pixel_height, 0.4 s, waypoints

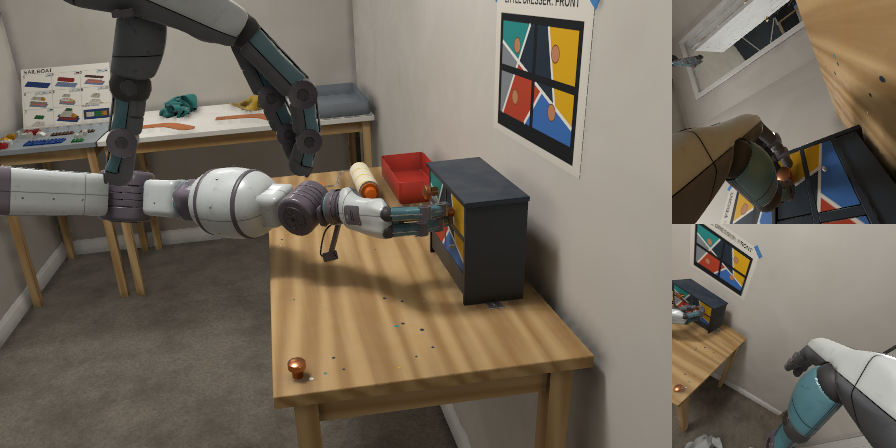R -110 122 459, 0 100 0, 99 0 10, 119, tips 21 -14 152, 30 130 154, 6 130 155. L 148 383 953, 99 0 12, -11 23 97, 17, tips 22 -38 152, 33 -76 154, 9 -76 154. Base. Camera 536, -3 38 93, 100 7 0

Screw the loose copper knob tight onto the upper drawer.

R208156414t500500500 L436212154568500508484t501480494i499508497m500509496 B500500500
